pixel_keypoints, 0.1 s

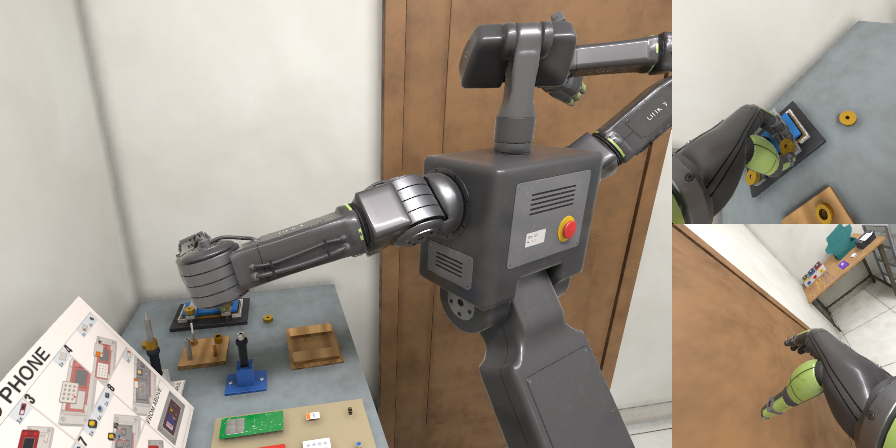R 548 -359 1012, 8 -18 98, 98 20 -4, 96, tips 15 -12 123, 21 106 124, 4 106 125, -13 107 122, -28 104 102. L -289 209 1033, 1 95 31, 1 31 -95, 18, tips 15 -30 124, 24 -62 126, 6 -63 125, -10 -41 58, -21 -41 52. Base. Camera 578, -2 -95 -32

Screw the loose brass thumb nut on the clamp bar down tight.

R736275500690283500735295500 L384554499386621508392614493t500487496i498509497m500507498r499499498l500499499 B500500500
